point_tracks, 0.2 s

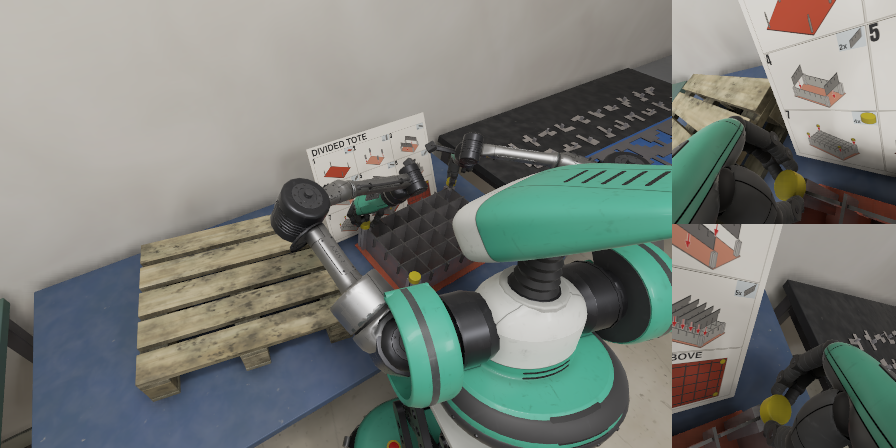R 367 -141 1144, 2 67 74, 28 -72 64, 22, tips 15 27 124, 24 64 125, 6 64 125, -10 43 56, -22 42 51. L 85 -5 1039, -3 69 72, 96 22 -17, 21, tips 16 -27 124, 24 -63 125, 6 -65 125, -10 -43 56, -22 -42 51. Base. Camera 858, -1 -69 -72
0: (459.8, 147.1, 1.056)
1: (450.5, 182.7, 1.131)
2: (451.4, 174.2, 1.158)
3: (0.015, 0.027, 0.124)
4: (0.024, 0.064, 0.125)
5: (0.006, 0.064, 0.125)
6: (-0.010, 0.043, 0.056)
7: (-0.022, 0.042, 0.051)
10: (368.2, 189.8, 0.952)
11: (371.4, 222.9, 1.035)
12: (357.4, 219.7, 1.043)
13: (0.016, -0.027, 0.124)
14: (0.024, -0.063, 0.125)
15: (0.006, -0.065, 0.125)
16: (-0.010, -0.043, 0.056)
17: (-0.022, -0.042, 0.051)
base: (0.000, 0.000, 0.000)

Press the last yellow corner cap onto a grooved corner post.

0: (459.2, 149.7, 1.061)
1: (450.3, 183.4, 1.142)
2: (450.9, 177.9, 1.159)
3: (0.016, 0.047, 0.118)
4: (0.022, 0.055, 0.122)
5: (0.005, 0.052, 0.121)
6: (-0.010, 0.042, 0.056)
7: (-0.021, 0.041, 0.051)
10: (368.4, 189.3, 0.950)
11: (369.0, 221.9, 1.035)
12: (360.1, 220.0, 1.040)
13: (0.018, -0.047, 0.118)
14: (0.022, -0.053, 0.122)
15: (0.006, -0.055, 0.121)
